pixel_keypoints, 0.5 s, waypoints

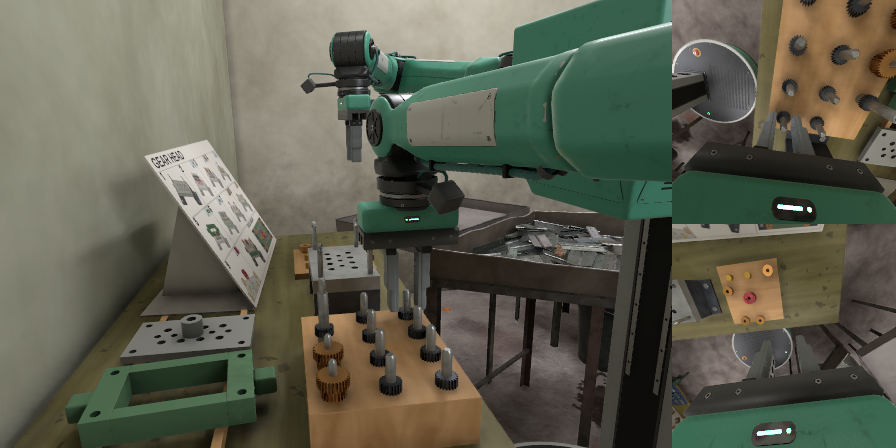R 38 -144 957, 3 97 23, -17 -23 96, 36. L 87 92 560, 3 97 24, -99 6 -10, 22. Camera 1141, -4 -97 -24

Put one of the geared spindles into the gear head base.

R516308499520398500514395500 L568460496561604500577602495
